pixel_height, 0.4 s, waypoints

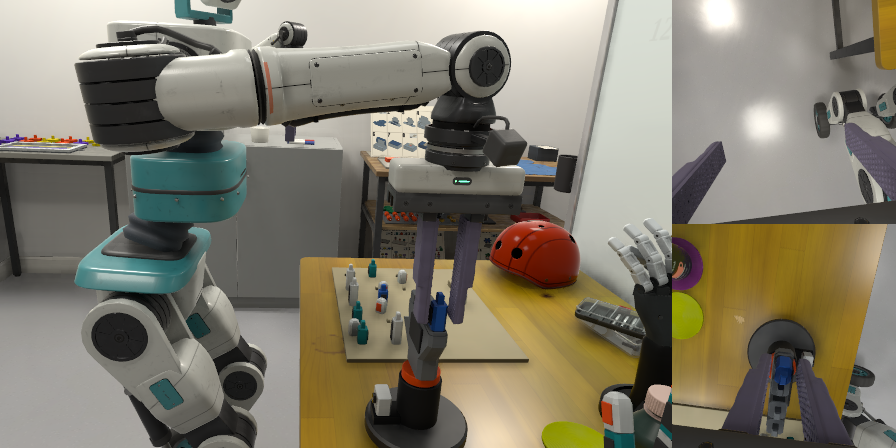R 126 243 484, 0 100 0, -100 0 -7, 28. L -119 157 1349, 0 100 0, 5 0 -100, 128. Base. Camera 432, 1 29 96, 100 -5 0

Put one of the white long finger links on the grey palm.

R439297203 L290133275 B500500500
